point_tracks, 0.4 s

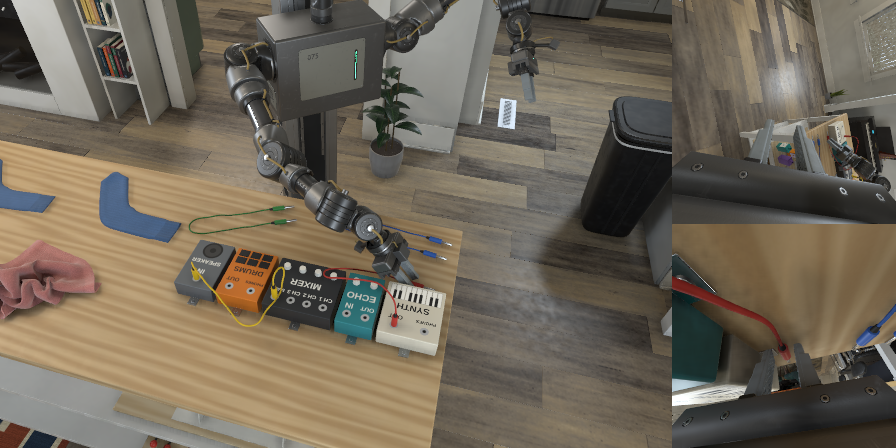R 191 144 1313, 60 70 39, 36 -67 65, 28. L 559 -366 1492, 12 99 -7, -57 1 -82, 28. Base. Camera 1058, 0 -70 -71
0: (383.8, 247.3, 1.267)
1: (407.9, 286.8, 1.297)
2: (413.0, 272.8, 1.329)
10: (522.8, 55.6, 1.500)
11: (526.8, 94.2, 1.472)
12: (531.3, 97.4, 1.511)
base: (0.000, 0.000, 0.000)

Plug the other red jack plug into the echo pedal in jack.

0: (384.4, 247.7, 1.268)
1: (408.3, 287.3, 1.299)
2: (413.4, 273.3, 1.330)
10: (522.6, 55.4, 1.500)
11: (526.6, 94.1, 1.471)
12: (531.1, 97.3, 1.511)
